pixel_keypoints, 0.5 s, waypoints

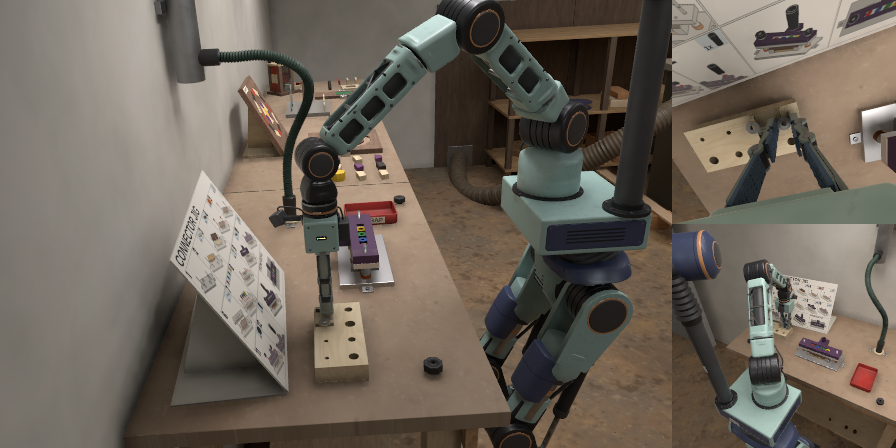R -19 145 1123, 5 91 40, -3 -40 92, 21. Base. Camera 1503, -5 -91 -40

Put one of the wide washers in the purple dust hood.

R497477524501567525500555520
